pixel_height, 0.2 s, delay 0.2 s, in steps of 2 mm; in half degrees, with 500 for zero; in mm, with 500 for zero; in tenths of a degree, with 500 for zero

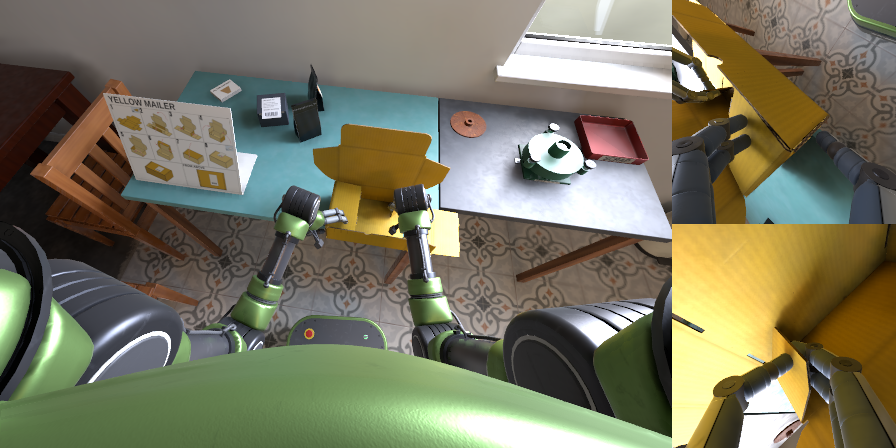R 212 792 426, -11 82 56, -70 -47 54, 0, tips 0 1 141, 12 13 148, -12 13 147. L -15 768 361, 55 79 28, -77 61 -21, 72, tips 0 44 145, 12 -47 147, -12 -43 146. Base. Camera 1622, 0 90 43, 100 0 0

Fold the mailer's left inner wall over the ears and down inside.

R396212410498499501500t500522485i500473486m500471486 L332219424503540496499t500501500i500506500m500499501 B500500500
